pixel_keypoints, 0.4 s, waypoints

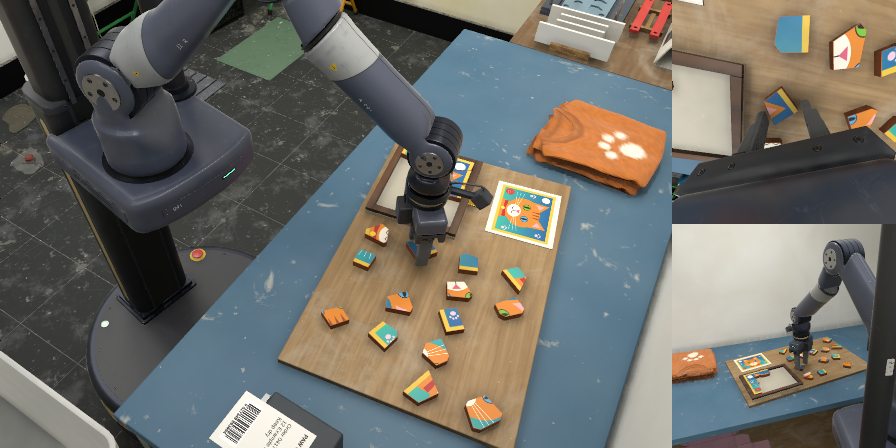R 143 38 985, 0 66 75, 8 74 -66, 49. Base. Camera 798, 0 -66 -75

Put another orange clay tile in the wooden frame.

R589461501579514497584552506 B500500500
